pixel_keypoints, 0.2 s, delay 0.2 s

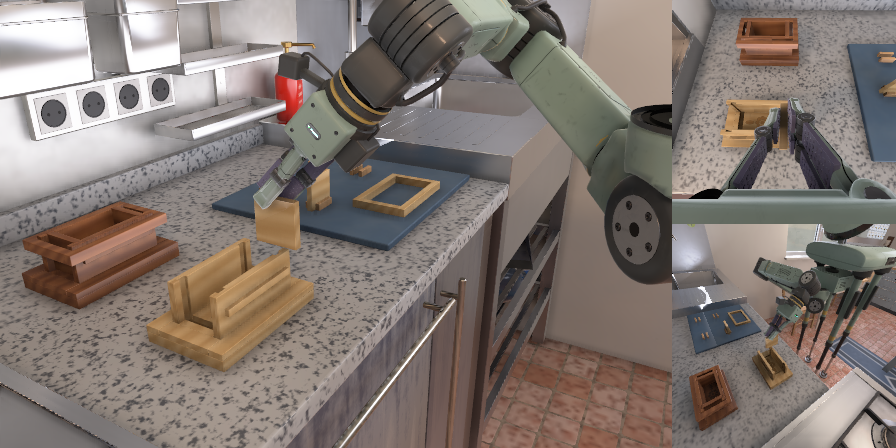R -71 -37 651, -59 54 60, 50 -35 79, 9. Base. Camera 375, -1 -92 -40

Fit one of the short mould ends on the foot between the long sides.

R489349509424454513435446503 B500500500
